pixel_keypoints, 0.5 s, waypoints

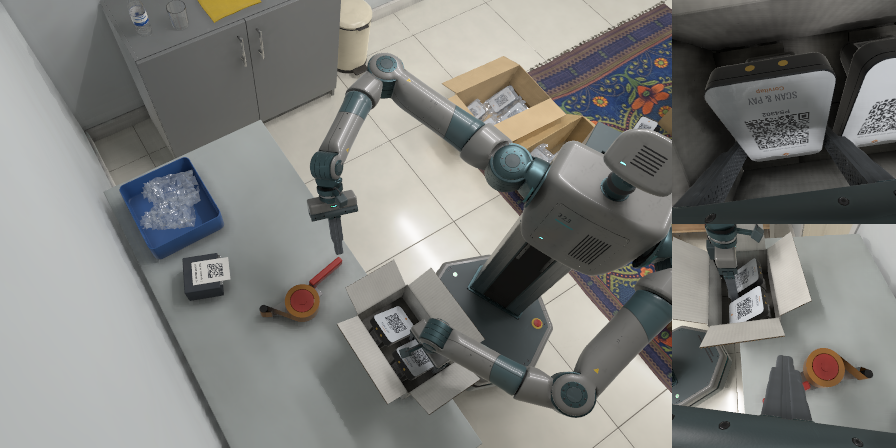R 7 70 1496, 12 85 51, -97 22 -13, 0. L 268 391 1599, 4 41 91, -53 -77 36, 103. Base. Camera 1624, 4 -45 -89

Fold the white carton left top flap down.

R523494546536541546530546544 L603661416583648423609703420 B500500500
